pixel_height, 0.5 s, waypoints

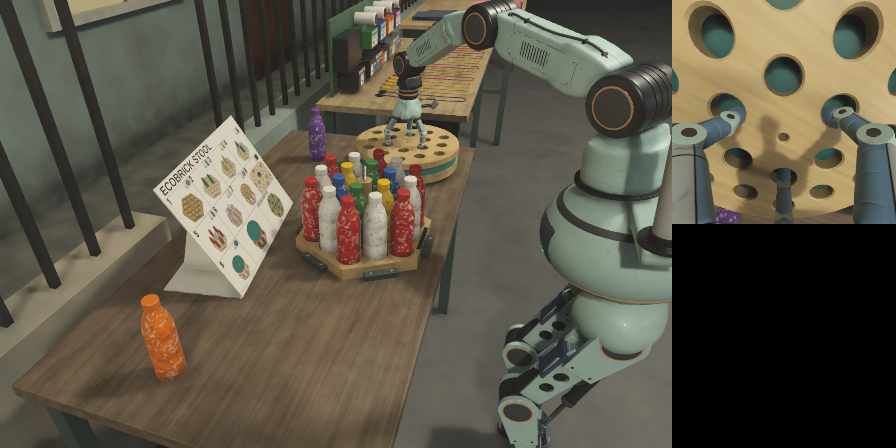R 202 643 1488, 0 100 0, -28 0 -96, 88, tips 0 -54 146, 45 26 146, -44 25 147. Base. Camera 724, -2 54 84, 100 4 0

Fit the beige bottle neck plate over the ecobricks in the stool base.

R405131117500500500484t500537491i454474481m544475481 B500500500
